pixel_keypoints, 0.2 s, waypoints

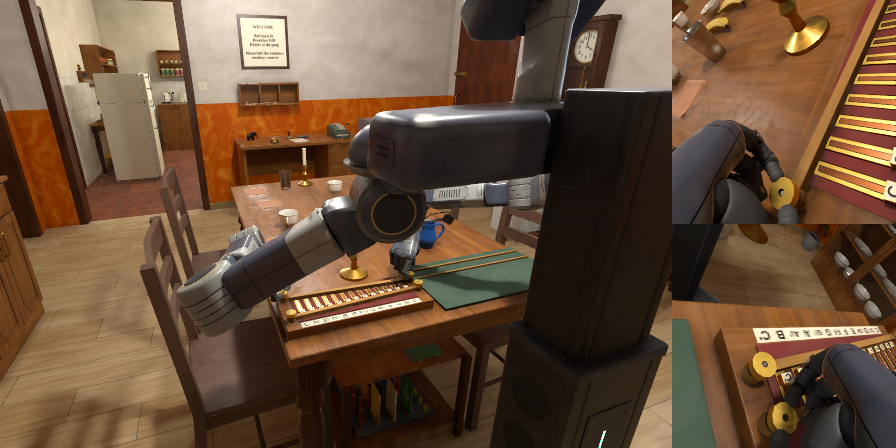R 217 158 1144, 1 93 36, -45 33 -83, 11, tips 17 28 106, 18 64 108, 7 44 69, -10 40 61, -21 40 55. L -148 201 1050, 1 93 36, -35 34 -87, 11, tips 17 -29 106, 18 -64 108, 7 -44 69, -9 -40 61, -21 -40 55. Base. Camera 1375, -1 -93 -36

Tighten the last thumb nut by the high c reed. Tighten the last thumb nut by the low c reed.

R573523501574576493568578510t501504498i502491497m500500496r500501496l500500497 L445549501444608511450605493t500495498i501508497m500500495r499499496l500500498 B500500500
